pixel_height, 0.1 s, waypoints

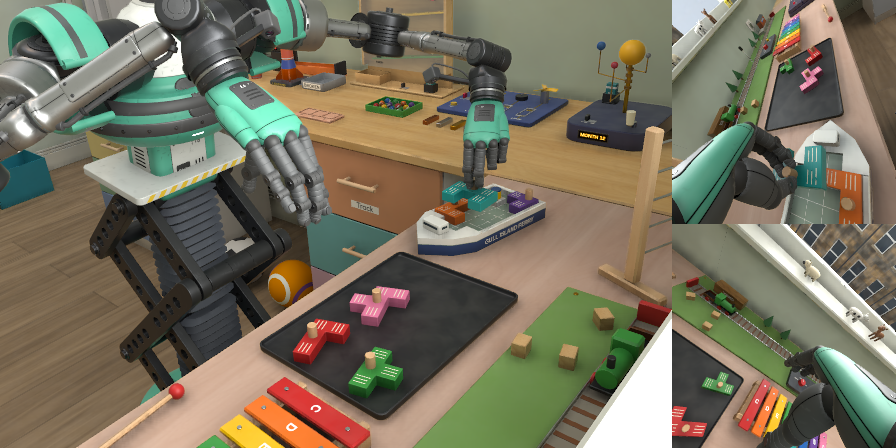R -84 301 669, 0 100 0, 75 0 -66, 96, tips 15 -12 123, 21 106 124, 4 106 125, -13 107 122, -28 104 102. L 214 476 1068, 1 100 -1, 25 1 97, 5, tips 16 -35 124, 24 -57 125, 6 -54 125, -10 -43 56, -22 -42 51. Base. Camera 591, -4 46 89, 100 8 0

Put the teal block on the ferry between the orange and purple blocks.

R282194290 L485175109500514500495t500491498i499506498m500504498r500499500l500500500 B500500500
